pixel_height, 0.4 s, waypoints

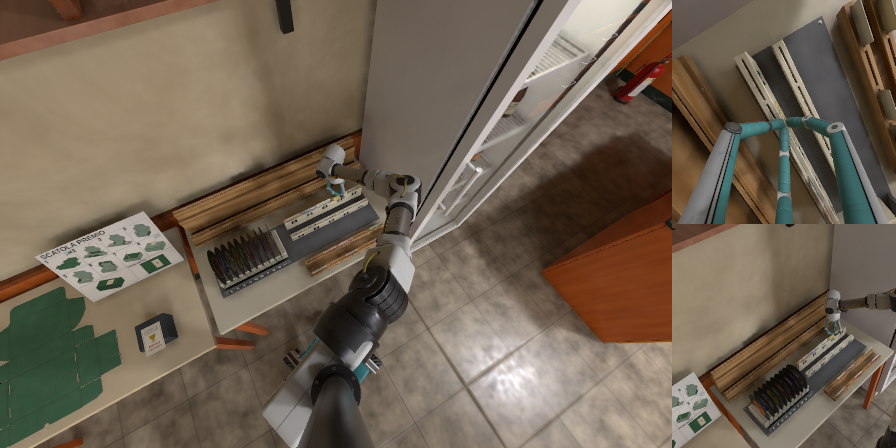R 18 1156 715, 10 99 -1, -48 4 -88, 0, tips 0 -3 200, 7 5 200, -5 4 199. Base. Head -49 64. Camera 1270, 0 90 43, 100 0 0

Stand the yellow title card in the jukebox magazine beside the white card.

R337192104501499499500t500509497i490493496m509494496 B500500500 E501500
